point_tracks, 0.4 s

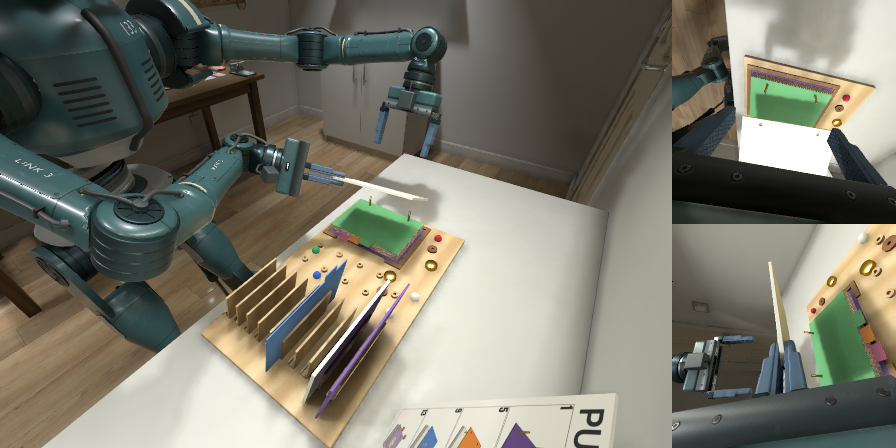R 5 -95 663, 97 21 14, -24 95 18, 4. L 151 -185 743, -21 91 36, 79 37 -48, 110. Base. Camera 522, -2 -77 -63
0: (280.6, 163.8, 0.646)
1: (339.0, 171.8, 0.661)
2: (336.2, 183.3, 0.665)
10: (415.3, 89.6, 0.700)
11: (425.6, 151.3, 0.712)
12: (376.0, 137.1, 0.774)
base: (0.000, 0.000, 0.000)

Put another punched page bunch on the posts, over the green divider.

0: (282.7, 179.6, 0.695)
1: (337.5, 185.0, 0.698)
2: (335.8, 193.6, 0.706)
10: (415.3, 89.5, 0.700)
11: (425.6, 151.2, 0.712)
12: (376.0, 137.0, 0.774)
